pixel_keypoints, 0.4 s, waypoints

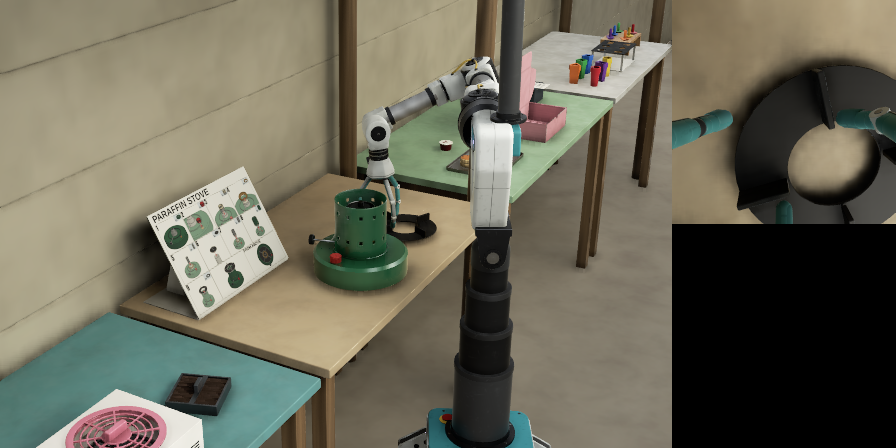R 154 -17 3074, 11 91 39, 98 -4 -19, 100, tips 0 -56 199, 49 28 200, -49 28 200. Base. Camera 1288, -1 -91 -41

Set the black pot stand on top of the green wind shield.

R544444502531499502565496502t500508500i498498500m507496500 B500500500
